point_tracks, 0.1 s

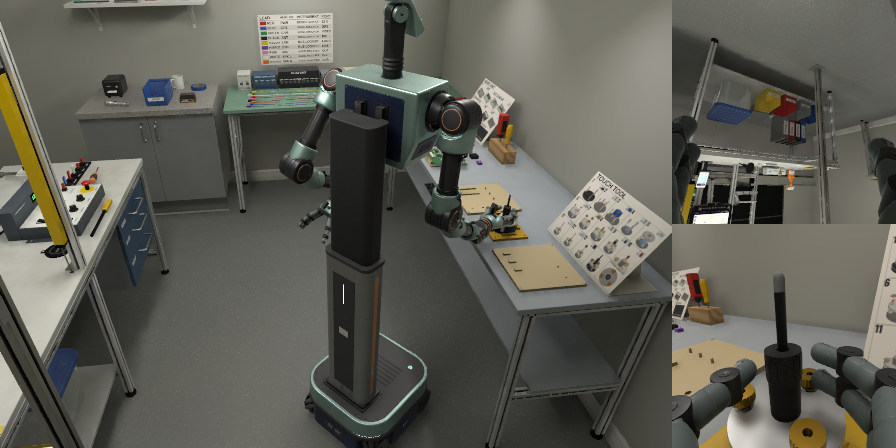R 689 -54 1954, 72 -37 59, 69 38 -61, 42, tips 0 -30 146, 12 29 147, -12 29 147. L -95 33 1961, -59 81 -6, 63 41 -66, 126, tips 0 75 145, 12 -74 147, -12 -74 147. Base. Camera 1964, -1 -84 -54
0: (488.9, 220.6, 1.883)
1: (497.8, 207.1, 1.973)
2: (511.6, 212.6, 1.935)
3: (0.000, -0.030, 0.146)
4: (0.012, 0.029, 0.147)
5: (-0.012, 0.029, 0.147)
10: (329.1, 207.3, 1.968)
11: (322.8, 238.8, 1.913)
12: (301.3, 223.6, 2.009)
13: (0.000, 0.075, 0.145)
14: (0.012, -0.074, 0.147)
15: (-0.012, -0.074, 0.147)
base: (0.000, 0.000, 0.000)

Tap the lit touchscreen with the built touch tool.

0: (489.4, 220.7, 1.886)
1: (498.5, 207.6, 1.975)
2: (511.5, 212.8, 1.939)
3: (0.000, -0.026, 0.145)
4: (0.012, 0.025, 0.146)
5: (-0.012, 0.026, 0.146)
